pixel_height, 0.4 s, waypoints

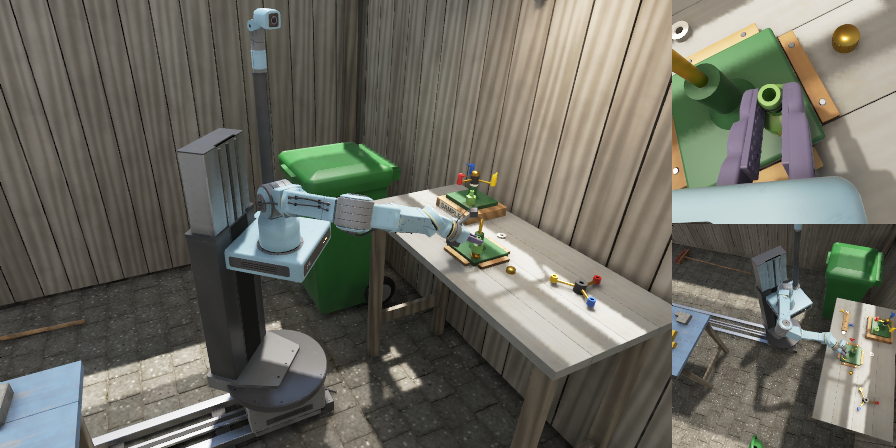R 467 746 1259, 90 43 9, 11 -1 -99, 14. Base. Camera 832, 0 48 88, 100 0 0

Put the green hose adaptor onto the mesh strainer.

R476243074500500501486 B501500500
